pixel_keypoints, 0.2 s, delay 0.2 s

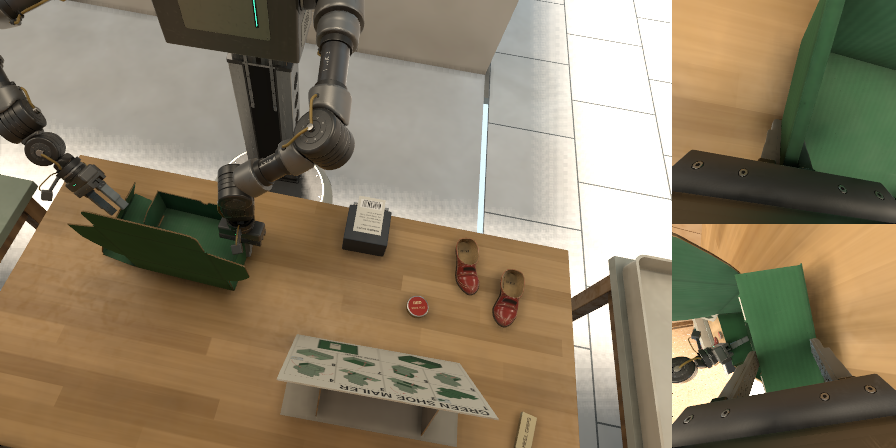R -579 -44 1167, 60 66 45, -71 17 68, 71. L -249 74 1217, -8 61 79, -97 -22 7, 10. Base. Camera 1144, 5 -47 -88

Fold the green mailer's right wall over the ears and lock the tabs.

R245433521290475518278486518 L405501507405540505412542506 B500500500
